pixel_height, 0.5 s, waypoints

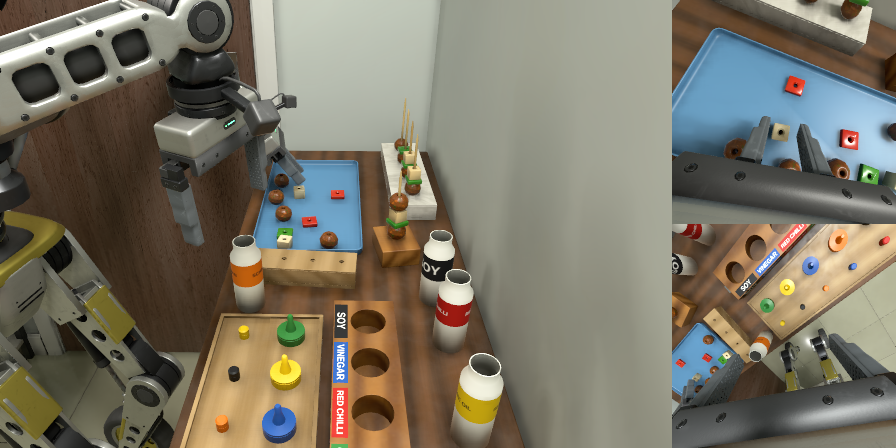R -124 290 505, 3 100 9, -47 9 -88, 110. L -83 490 987, 57 82 8, 14 0 -99, 35. Base. Camera 551, 0 53 85, 100 0 0

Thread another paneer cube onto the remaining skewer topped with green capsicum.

L298188022500501500500
